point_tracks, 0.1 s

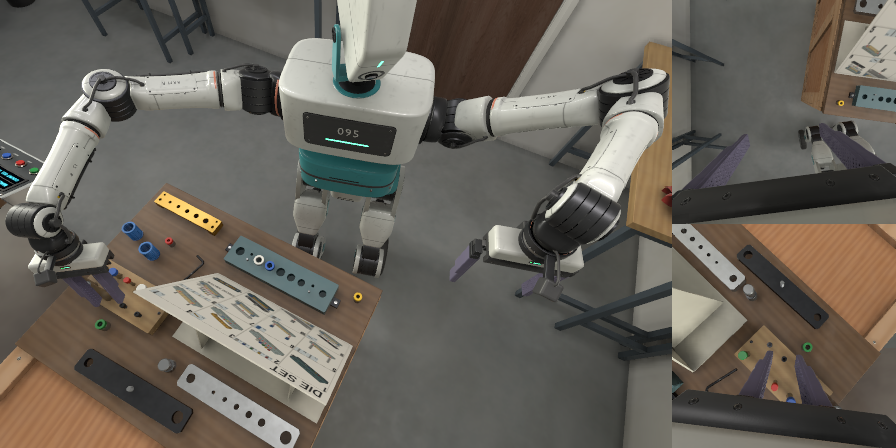R -536 174 792, 2 70 72, -99 12 -10, 41. L 298 110 649, -4 48 88, -98 -19 6, 128. Base. Camera 910, 4 -48 -88
0: (77.9, 266.5, 0.705)
1: (120.3, 295.5, 0.794)
2: (93.0, 299.2, 0.789)
10: (522.4, 255.7, 0.544)
11: (451.3, 272.7, 0.654)
12: (528.9, 287.8, 0.645)
base: (0.000, 0.000, 0.000)

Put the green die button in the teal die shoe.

0: (63.4, 282.5, 0.707)
1: (105.7, 310.7, 0.795)
2: (78.6, 312.7, 0.791)
10: (522.4, 255.8, 0.544)
11: (451.3, 272.7, 0.654)
12: (528.8, 287.8, 0.645)
